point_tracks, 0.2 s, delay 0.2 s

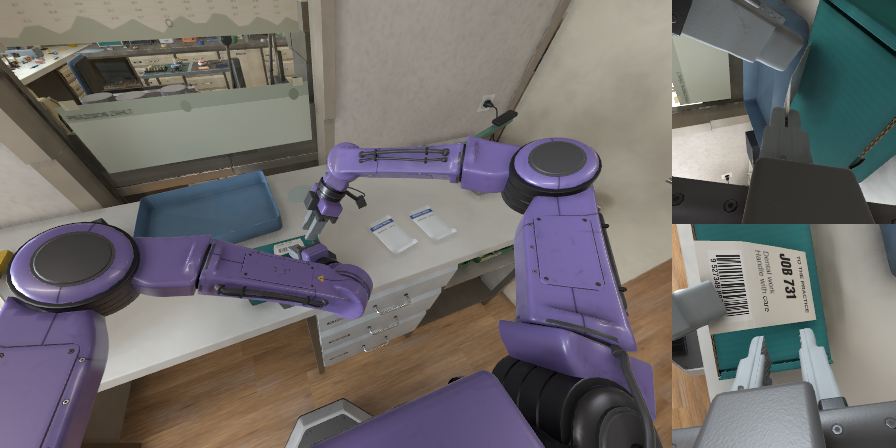R -71 18 614, -44 72 53, -33 -68 65, 28. L -99 67 565, -57 -25 78, 13 91 39, 0. Base. Camera 598, 0 -69 -73
0: (327.6, 194.4, 0.551)
1: (310.9, 236.1, 0.599)
2: (306.3, 223.5, 0.630)
10: (320.1, 269.8, 0.471)
11: (295.5, 253.5, 0.568)
12: (293.8, 246.4, 0.561)
base: (0.000, 0.000, 0.000)

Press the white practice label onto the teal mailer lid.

0: (314.4, 201.6, 0.551)
1: (298.6, 242.6, 0.600)
2: (294.7, 229.6, 0.631)
10: (322.5, 282.8, 0.485)
11: (298.1, 264.7, 0.582)
12: (296.6, 258.0, 0.575)
